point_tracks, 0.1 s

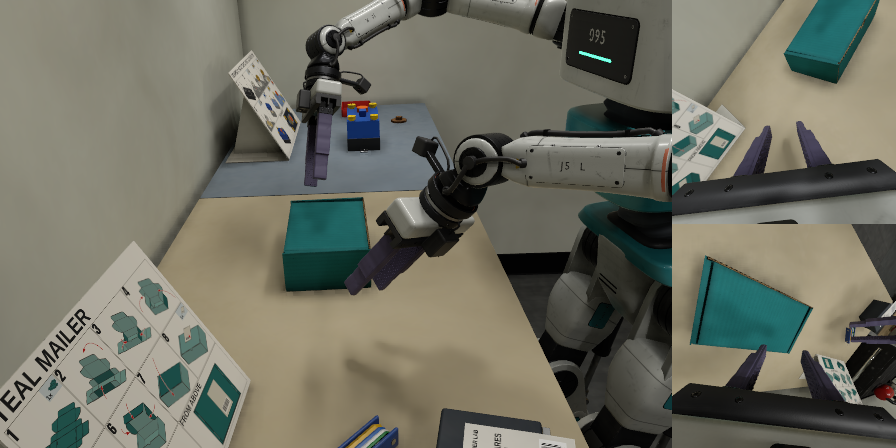R -39 -88 1097, -7 99 -13, 26 -11 -96, 64. L 47 83 853, -51 62 60, 74 -5 67, 46. Base. Camera 1358, -5 -91 -42
0: (319.1, 113.4, 1.113)
1: (309.4, 179.6, 1.137)
2: (319.5, 171.2, 1.057)
10: (416.6, 230.1, 0.781)
11: (383.1, 278.1, 0.876)
12: (351.0, 283.3, 0.831)
base: (0.000, 0.000, 0.000)

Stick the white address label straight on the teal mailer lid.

0: (319.2, 113.4, 1.113)
1: (309.5, 179.6, 1.137)
2: (319.6, 171.2, 1.057)
10: (435.7, 246.2, 0.732)
11: (385.2, 294.5, 0.818)
12: (355.1, 295.9, 0.769)
